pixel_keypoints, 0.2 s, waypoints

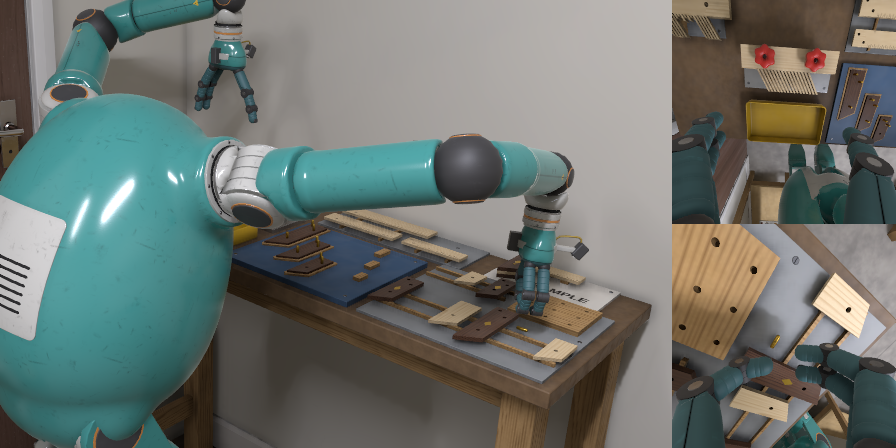R 313 146 1431, -13 97 22, -2 22 -98, 21, tips 0 -19 129, 12 18 130, -12 19 130. L -231 -242 1816, -6 94 34, 79 25 -56, 126, tips 0 75 145, 12 -74 147, -12 -74 147. Base. Camera 640, 5 -94 -34

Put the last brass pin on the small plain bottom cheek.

R698527501687625499685633504t500503500i500497500m500497500 L392243500416337500367319500 B500500500
